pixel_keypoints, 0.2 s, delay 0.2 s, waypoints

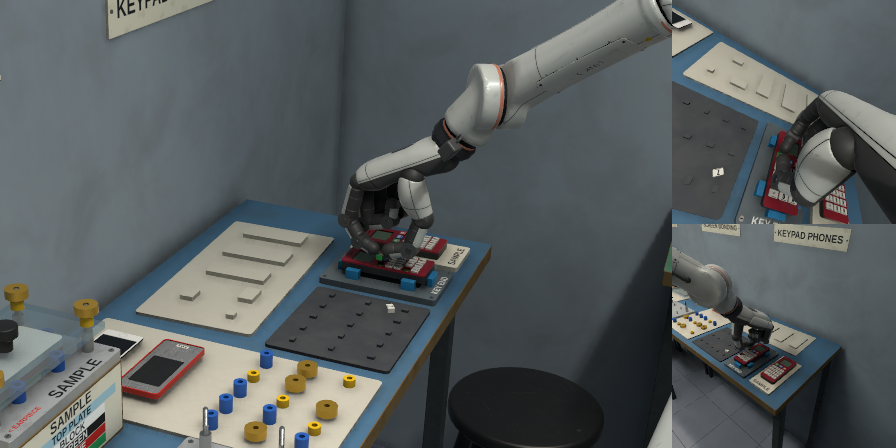R 65 48 1617, -9 94 32, -88 -22 42, 0, tips 24 53 155, 26 79 157, 9 63 92, -15 59 82, -31 58 74. Base. Camera 705, 5 -92 -38

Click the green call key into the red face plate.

R551432505548553505535548504t501505498i501496498m500500501r500500500l501500500 B500500500
